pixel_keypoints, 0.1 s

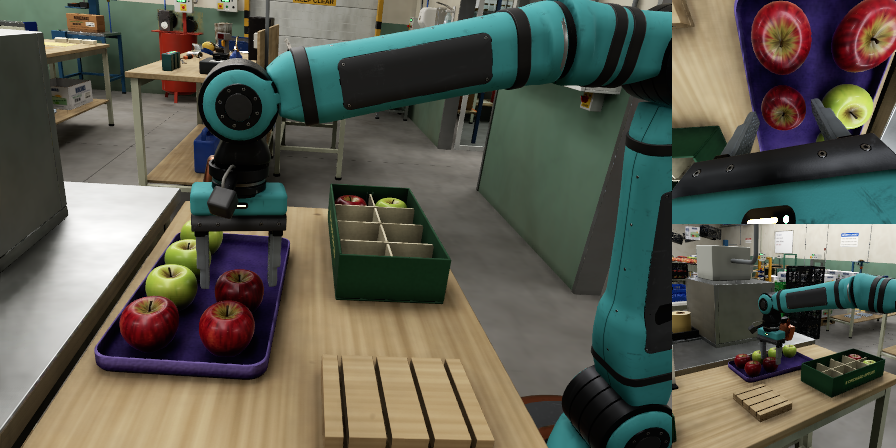R -125 67 642, -8 92 38, -98 1 -22, 73. Camera 1238, 8 -92 -39

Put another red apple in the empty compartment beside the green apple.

R403445499437575499368578500
